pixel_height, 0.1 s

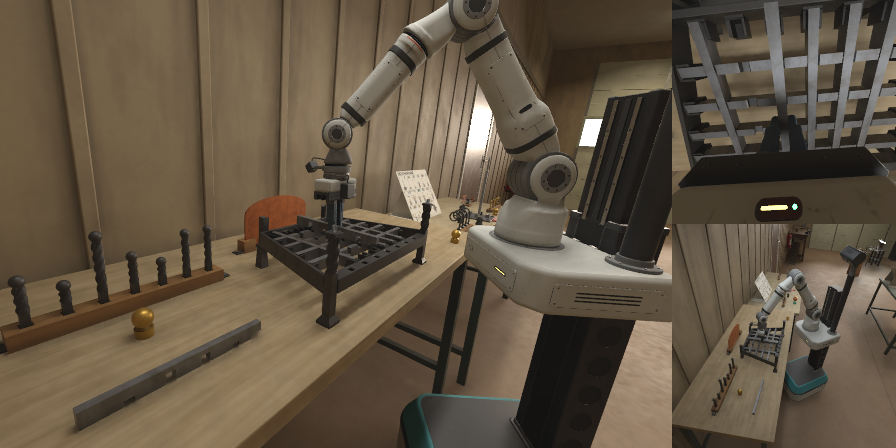R 11 211 758, 4 100 -3, 61 0 80, 12. Base. Camera 329, 2 26 97, 100 -7 0

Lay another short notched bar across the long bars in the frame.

R334228114500500500488 B500500500
